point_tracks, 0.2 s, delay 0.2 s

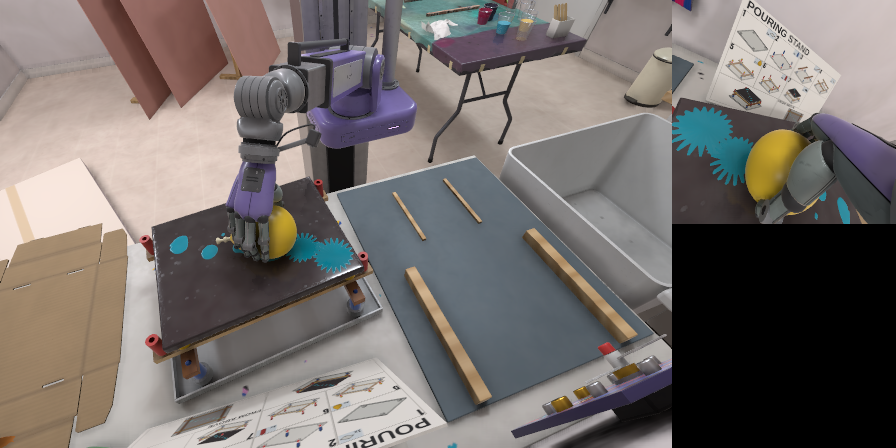R -120 17 583, 3 64 76, -19 75 -63, 88, tips 15 -5 122, 21 99 120, 4 98 122, -13 97 119, -28 94 102. Base. Camera 639, -3 -64 -76
0: (255.7, 184.3, 0.491)
1: (279.0, 210.8, 0.617)
2: (260.0, 256.4, 0.549)
3: (0.015, -0.005, 0.122)
4: (0.021, 0.099, 0.120)
5: (0.004, 0.098, 0.122)
6: (-0.013, 0.097, 0.119)
7: (-0.028, 0.094, 0.102)
base: (0.000, 0.000, 0.000)

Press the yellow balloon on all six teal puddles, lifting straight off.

0: (248.4, 171.2, 0.470)
1: (272.8, 204.1, 0.591)
2: (255.3, 244.0, 0.532)
3: (0.015, 0.001, 0.123)
4: (0.021, 0.098, 0.121)
5: (0.004, 0.096, 0.123)
6: (-0.012, 0.095, 0.119)
7: (-0.027, 0.094, 0.102)
